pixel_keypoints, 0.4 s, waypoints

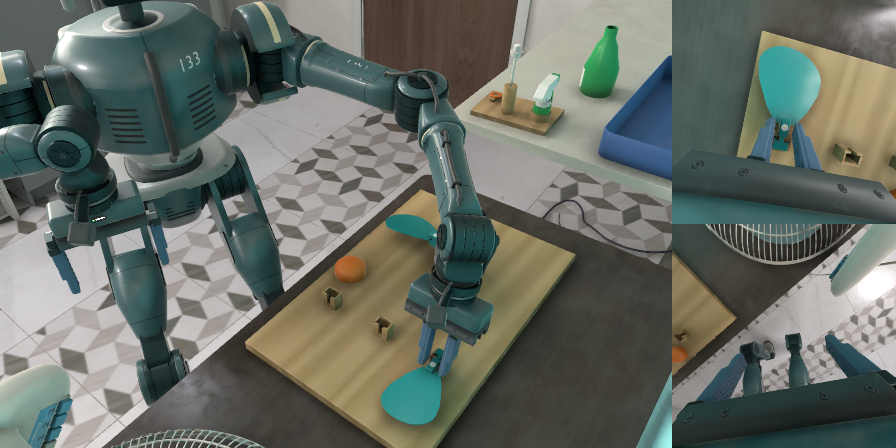R -299 61 818, 4 77 64, -90 30 -30, 110. L 146 201 875, -12 88 47, -78 -37 50, 25. Base. Camera 779, -4 -77 -64

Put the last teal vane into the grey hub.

L614602500591697493603707507
